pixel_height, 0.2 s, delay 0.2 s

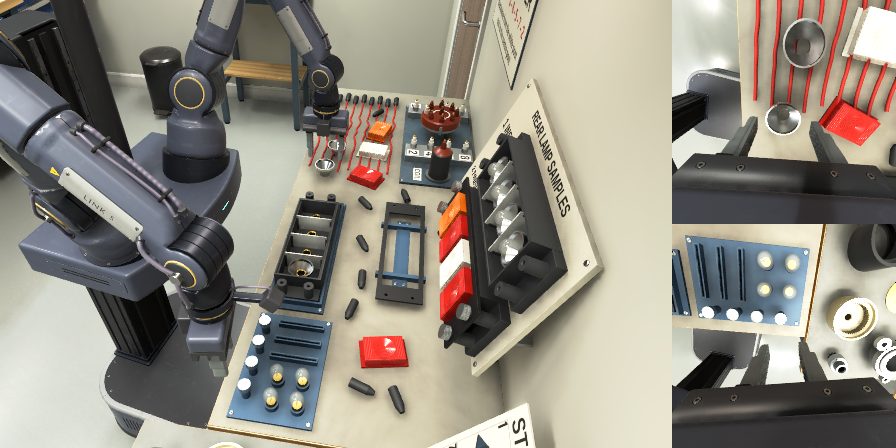R -159 640 403, 0 100 0, 2 0 -100, 37. L -13 707 1061, 0 100 0, 99 0 -15, 68. Base. Camera 773, 1 67 74, 100 -2 0

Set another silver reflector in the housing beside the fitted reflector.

R222355133 L324160041 B500500500
